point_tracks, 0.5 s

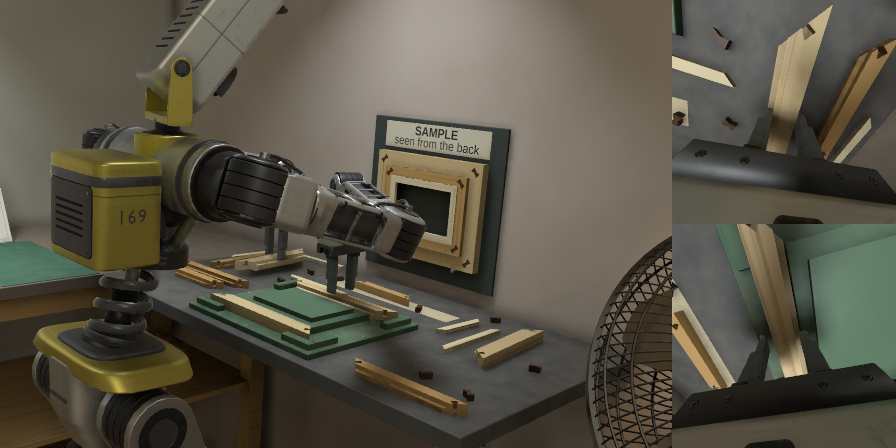R 10 129 1609, -7 98 19, -71 9 -70, 43. L -151 73 1906, -7 98 19, -76 -17 62, 31. Base. Camera 1339, 7 -98 -19
0: (343.8, 228.5, 1.586)
1: (350.4, 282.4, 1.631)
2: (329.1, 286.7, 1.587)
10: (276.9, 204.7, 1.884)
11: (267.0, 250.3, 1.922)
12: (281.7, 254.3, 1.890)
base: (0.000, 0.000, 0.000)

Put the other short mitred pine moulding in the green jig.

0: (384.4, 223.8, 1.535)
1: (385.9, 277.6, 1.593)
2: (374.2, 286.0, 1.524)
10: (274.9, 189.2, 1.792)
11: (269.2, 238.6, 1.821)
12: (275.1, 240.2, 1.808)
